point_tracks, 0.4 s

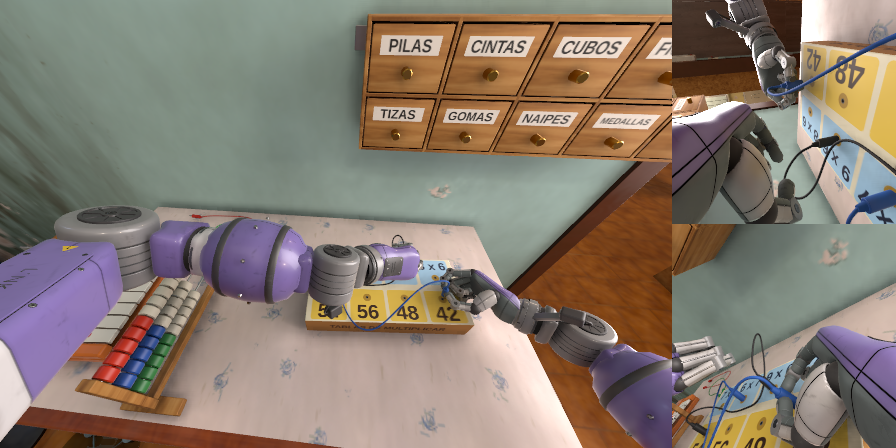R 229 147 491, -96 18 20, 3 -67 74, 1, tips 17 35 106, 19 55 108, 6 46 62, -10 44 55. L 129 68 503, 17 -17 97, -98 -14 14, 12, tips 17 -28 107, 17 -66 107, 6 -43 74, -10 -40 66. Base. Camera 534, 0 -72 -69
0: (500.4, 283.6, 0.466)
1: (440.9, 294.5, 0.483)
2: (438.0, 286.1, 0.498)
3: (0.017, 0.035, 0.106)
4: (0.019, 0.055, 0.108)
5: (0.006, 0.046, 0.062)
6: (-0.010, 0.044, 0.055)
10: (398.3, 274.1, 0.387)
11: (385.4, 252.1, 0.505)
12: (399.7, 254.4, 0.501)
13: (0.017, -0.028, 0.107)
14: (0.017, -0.066, 0.107)
15: (0.006, -0.043, 0.074)
16: (-0.010, -0.040, 0.066)
base: (0.000, 0.000, 0.000)

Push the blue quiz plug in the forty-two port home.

0: (500.4, 281.2, 0.465)
1: (441.3, 294.7, 0.483)
2: (438.2, 287.0, 0.499)
3: (0.018, 0.044, 0.102)
4: (0.021, 0.043, 0.099)
5: (0.007, 0.046, 0.062)
10: (398.2, 274.1, 0.387)
11: (385.3, 252.1, 0.506)
12: (399.6, 254.3, 0.501)
14: (0.017, -0.067, 0.108)
